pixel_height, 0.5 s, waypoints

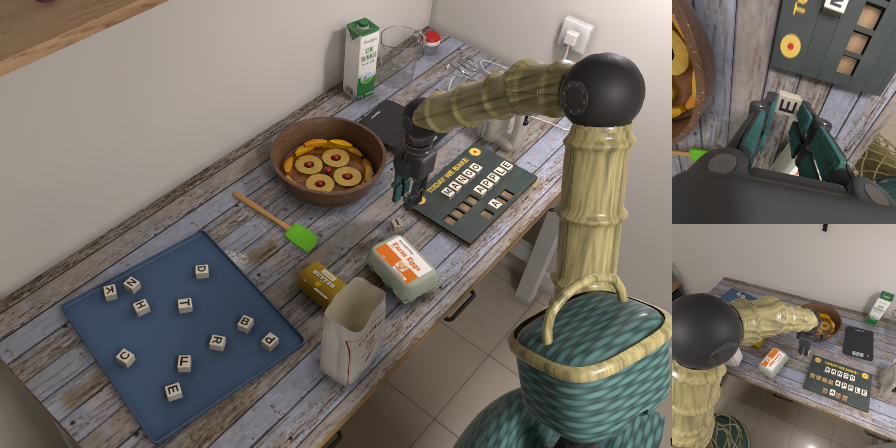R 213 1117 1119, -2 100 -1, 73 1 -69, 27. Base. Camera 1217, 3 74 68, 100 -4 0

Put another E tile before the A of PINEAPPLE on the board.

R467182092501496499473 B500500500
